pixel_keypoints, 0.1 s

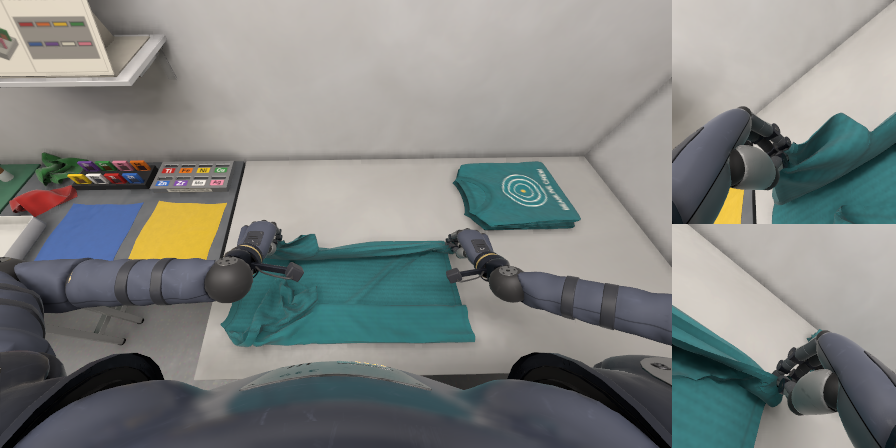R 340 70 720, 0 25 97, -1 -97 25, 0, tips 16 54 118, 23 61 127, 3 54 125, -12 50 122, -28 53 109. L -153 54 618, 1 32 95, -3 95 -32, 0, tips 15 -56 117, 23 -59 126, 3 -57 125, -13 -51 122, -27 -53 110. Base. Head 0 58. Camera 1533, 0 -53 -85

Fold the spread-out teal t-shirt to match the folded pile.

R637531501615546502614532503t505525484i496472487m502489495r500499500l500499500 L424529506438550507440539506t506479485i497525488m502512494r500500500l500500500 B500500500 E500500
